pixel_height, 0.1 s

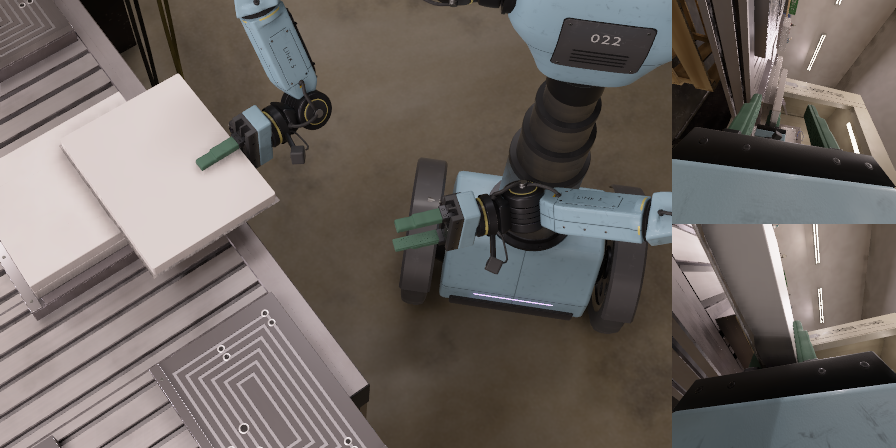R -233 1507 859, -80 -4 -60, 3 -100 3, 25. L 91 1511 735, -97 0 -24, 0 -100 0, 60. Camera 1568, -1 89 45, 100 1 0

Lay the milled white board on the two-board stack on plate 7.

R189158052501502497475 L411234057500500500500
